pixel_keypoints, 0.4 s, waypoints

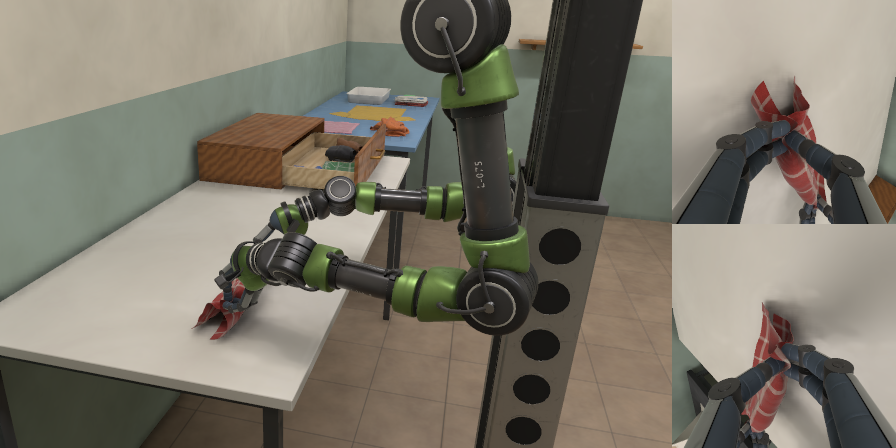R -167 89 1311, -54 82 19, 81 44 40, 0, tips 0 -7 146, 12 6 147, -12 5 147. L -210 155 1141, -43 64 63, -61 -73 33, 0, tips 0 10 145, 12 -2 145, -12 -2 147. Base. Camera 642, 3 -93 -37

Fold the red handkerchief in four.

R451494503419554502429561504t500511495i500492497m500491497 L410562503388607504395621502t500490496i500505498m500509495 B505500500
